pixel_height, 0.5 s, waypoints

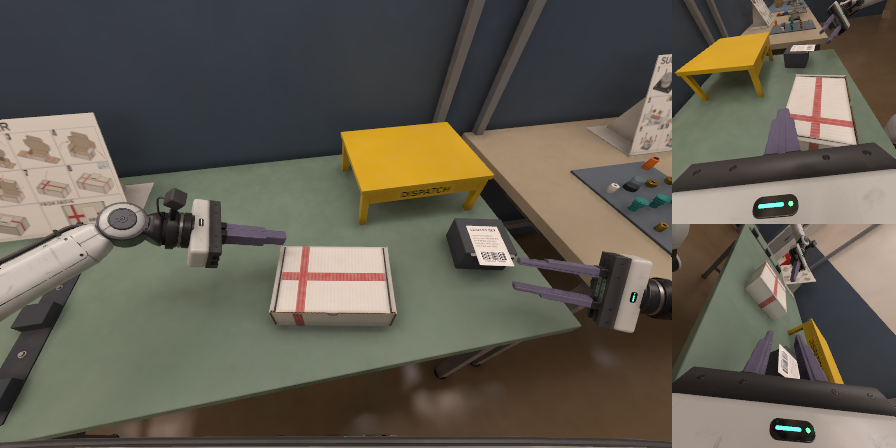R 373 459 256, -91 21 35, 8 -75 65, 40. L -121 441 333, 85 47 26, 30 -1 -96, 0. Base. Head 0 50. Camera 577, 0 76 65, 100 0 0

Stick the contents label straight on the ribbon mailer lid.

R524266087512495495500 L278236137500499500500 B499500500 E500500
